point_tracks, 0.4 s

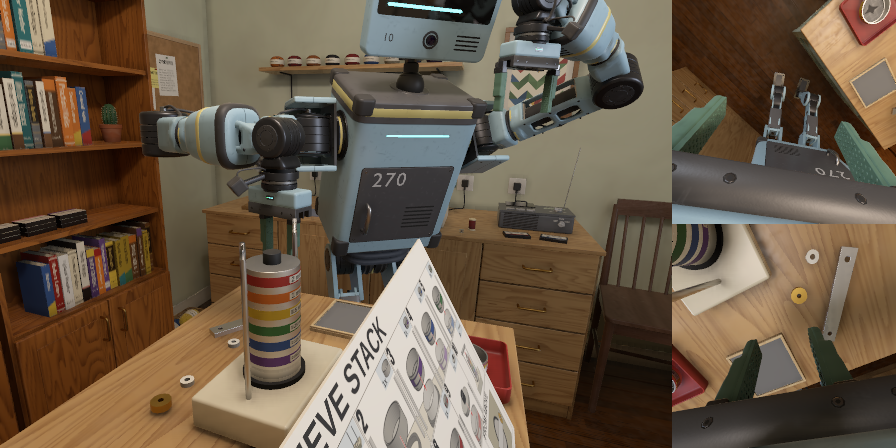R -103 53 749, -3 97 24, -83 -16 53, 48. L 389 -245 846, -2 97 25, -95 6 -29, 110. Base. Camera 421, 2 -97 -25
0: (278.4, 187.5, 0.720)
1: (293.3, 255.6, 0.731)
2: (265.3, 248.5, 0.767)
10: (529.8, 43.1, 0.816)
11: (495.7, 104.4, 0.827)
12: (546.9, 106.1, 0.865)
base: (0.000, 0.000, 0.000)

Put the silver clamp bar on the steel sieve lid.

0: (262.9, 223.1, 0.784)
1: (274.1, 286.3, 0.789)
2: (255.3, 276.3, 0.837)
10: (529.8, 43.1, 0.816)
11: (495.8, 104.3, 0.827)
12: (546.9, 106.0, 0.865)
